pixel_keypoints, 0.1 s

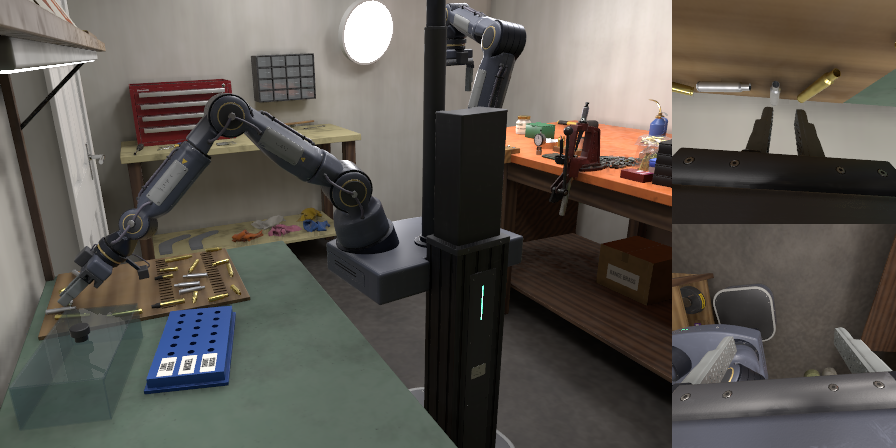R 382 -438 1719, 4 95 31, 87 -18 45, 110. L -592 160 1166, -70 71 -4, 34 28 -90, 24. Base. Camera 547, -4 -95 -31

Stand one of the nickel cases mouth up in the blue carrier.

R617239500600299500631295500 L271552505230615505233603505 B500500500
